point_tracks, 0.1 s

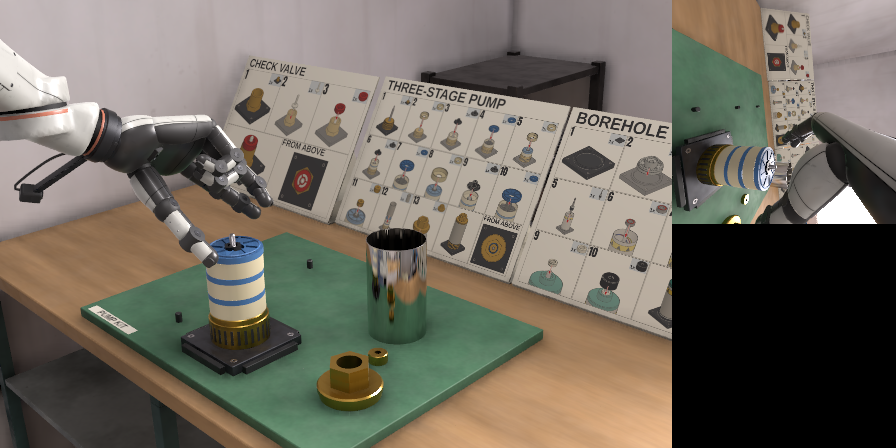R -138 3 1111, 70 70 10, 32 -44 84, 133, tips 21 -9 176, 33 143 179, 9 147 178, -14 57 94, -30 55 85. Base. Camera 594, -4 -93 -36
0: (164.1, 160.2, 1.099)
1: (204.2, 252.3, 1.046)
2: (253.1, 201.2, 1.175)
3: (0.021, -0.009, 0.176)
4: (0.033, 0.143, 0.179)
5: (0.009, 0.147, 0.178)
6: (-0.014, 0.057, 0.094)
7: (-0.030, 0.055, 0.085)
base: (0.000, 0.000, 0.000)

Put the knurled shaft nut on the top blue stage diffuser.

0: (193.1, 139.3, 1.084)
1: (221.1, 237.1, 1.047)
2: (277.4, 191.6, 1.145)
3: (0.021, 0.004, 0.176)
4: (0.033, 0.136, 0.178)
5: (0.009, 0.134, 0.178)
